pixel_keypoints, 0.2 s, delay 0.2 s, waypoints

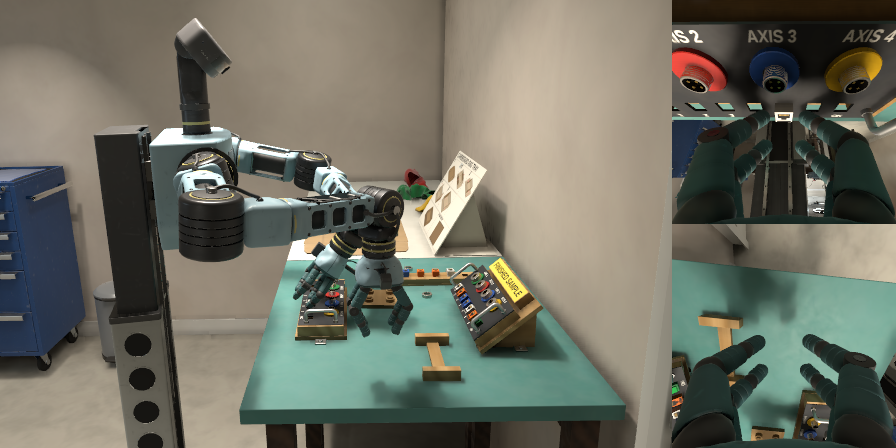R 79 182 1047, 3 97 26, -100 5 -7, 38, tips 18 -27 131, 19 27 131, -19 26 131, -19 -26 131. L -71 164 1327, -59 78 23, -3 26 -96, 29, tips 19 23 131, 19 -22 131, -19 -21 131, -19 21 131. Base. Camera 561, -3 -97 -26

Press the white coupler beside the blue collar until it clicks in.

R541554500559645501525649501t500500500i500501500m500500500r500500500 L498539500467605497469592502t500501500i500501500m500499500r500502501 B500500500
